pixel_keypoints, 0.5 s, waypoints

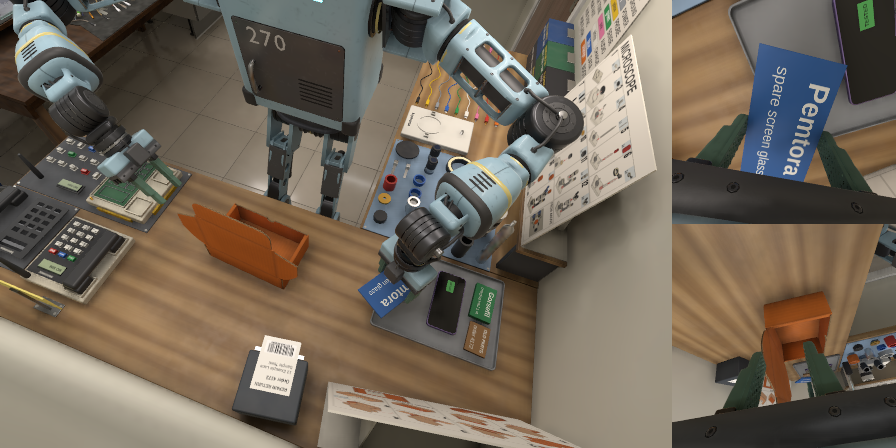R -370 -74 777, 52 65 56, 41 -76 51, 43. L 132 128 777, -7 53 84, 60 70 -39, 77. Base. Camera 1612, 7 -53 -85

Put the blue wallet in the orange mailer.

R285385501322464502341433501 L538540490528607484530550498 B500500500
